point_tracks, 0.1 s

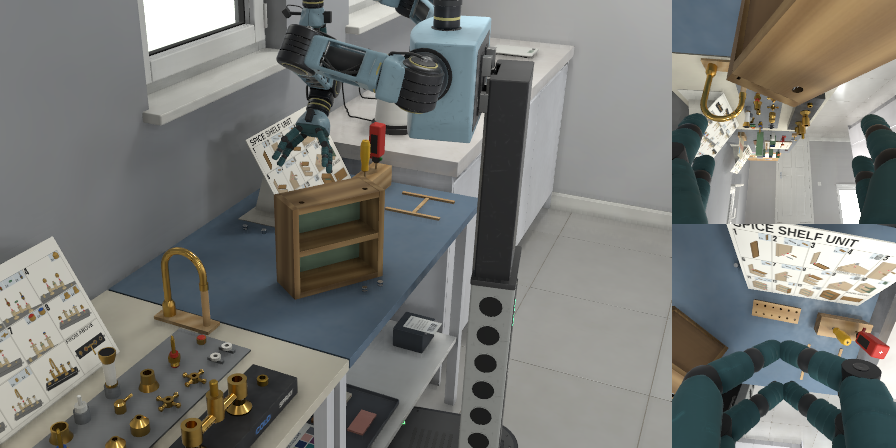R -63 -483 2275, 0 90 43, 30 -41 86, 0, tips 19 -8 128, 19 3 127, -19 5 128, -19 -6 128. L -82 -155 1976, -25 92 -28, 93 15 -33, 112, tips 19 66 131, 19 -66 131, -19 -66 131, -19 65 132. Base. Camera 1869, 0 -90 -43
0: (312.2, 10.5, 2.223)
1: (311.7, 54.2, 2.266)
2: (313.9, 52.6, 2.283)
3: (0.019, -0.008, 0.128)
4: (0.019, 0.003, 0.127)
5: (-0.019, 0.005, 0.128)
6: (-0.019, -0.006, 0.128)
10: (314.5, 117.5, 2.011)
11: (326.6, 164.0, 1.955)
12: (277.7, 157.1, 1.998)
13: (0.019, 0.066, 0.131)
14: (0.019, -0.066, 0.131)
15: (-0.019, -0.066, 0.131)
16: (-0.019, 0.065, 0.132)
base: (0.000, 0.000, 0.000)

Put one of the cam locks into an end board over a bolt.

0: (312.2, 10.5, 2.223)
1: (311.6, 54.2, 2.266)
2: (313.9, 52.6, 2.283)
3: (0.019, 0.013, 0.116)
4: (0.019, -0.025, 0.104)
5: (-0.019, -0.025, 0.104)
6: (-0.019, 0.024, 0.104)
10: (314.5, 117.6, 2.010)
11: (326.5, 164.1, 1.955)
12: (277.8, 157.2, 1.998)
13: (0.019, 0.065, 0.131)
16: (-0.019, 0.066, 0.131)
base: (0.025, -0.011, 0.107)
